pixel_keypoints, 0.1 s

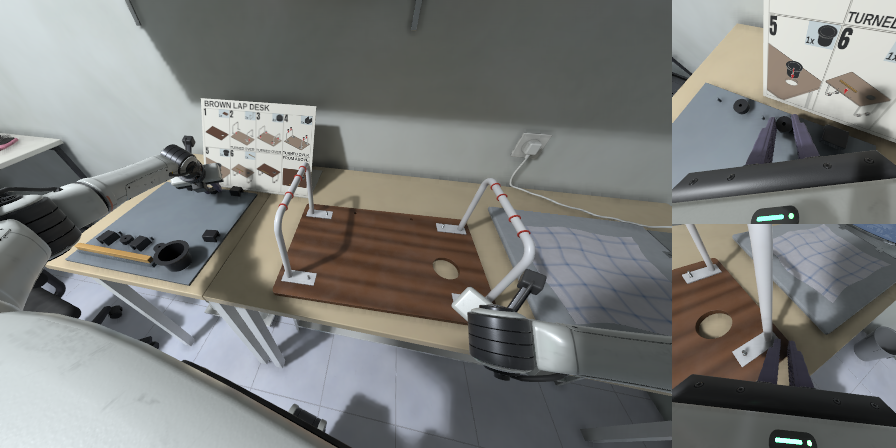R 338 199 473, 56 24 79, 58 57 -58, 14. L -444 -126 807, -21 12 97, 95 -22 23, 29. Base. Head 22 45. Camera 502, 0 -71 -70

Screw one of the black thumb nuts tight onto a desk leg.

R658650514650633508663649516 L364431501383445499372447502 B500500500 E500500
